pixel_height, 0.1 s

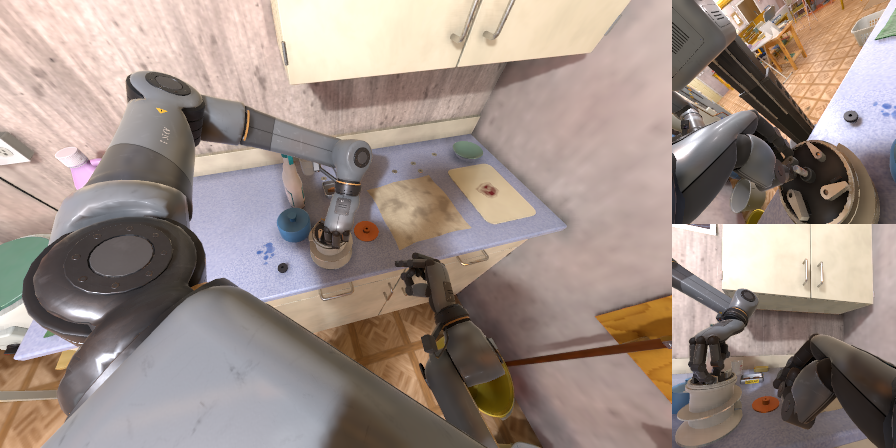R 161 505 242, -56 55 62, 30 -56 77, 0, tips 24 44 80, 23 47 124, 6 44 75, -13 40 67. L -3 517 330, -1 100 0, 23 1 97, 9, tips 17 -32 124, 25 -59 125, 6 -57 125, -14 -43 56. Base. Head 30 54. Camera 645, 0 81 59, 100 0 0

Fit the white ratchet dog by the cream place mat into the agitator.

R401264140t500500500i500500500m500499500r500499500 L334233145500502500516t500507499i501491499m500490499r500503505 B500500500
